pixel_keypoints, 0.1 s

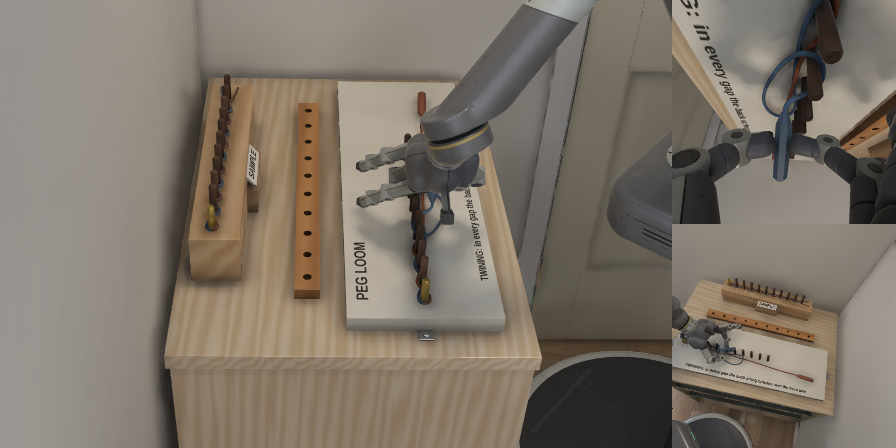R 157 -65 1641, -3 24 97, -100 -1 -3, 12, tips 0 -20 158, 30 112 167, 0 15 160, -30 112 167. Base. Camera 1862, 2 -78 -62

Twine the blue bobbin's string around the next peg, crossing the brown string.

R608390514604423513592422513t500502499i500500500m500496498r500500500
